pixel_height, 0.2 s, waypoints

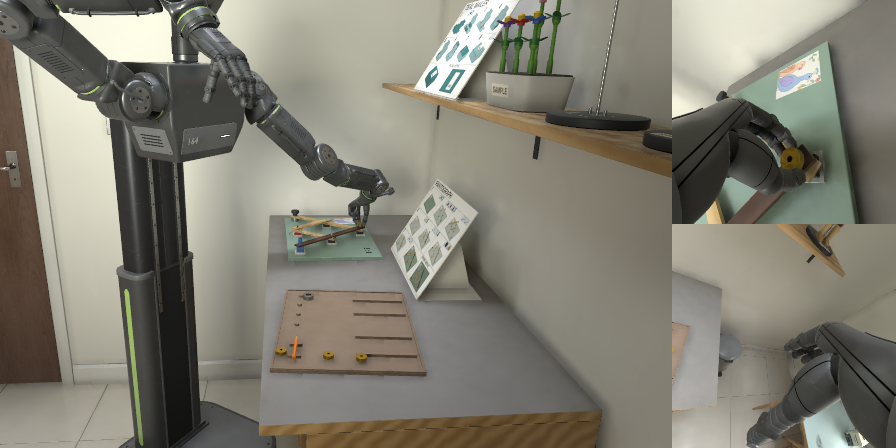R -179 75 924, 0 100 0, 87 0 -50, 81, tips 13 -10 103, 18 89 104, 3 90 105, -11 90 102, -24 88 86. L 109 592 1905, 0 100 0, 59 0 -81, 21, tips 13 -20 105, 20 -53 106, 5 -53 105, -8 -34 55, -18 -33 50. Base. Camera 657, 1 30 95, 100 -3 0

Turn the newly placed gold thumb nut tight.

R229098582 L359221064501541500483t501488497i499507499m500503499r500500497l501500499 B500499500
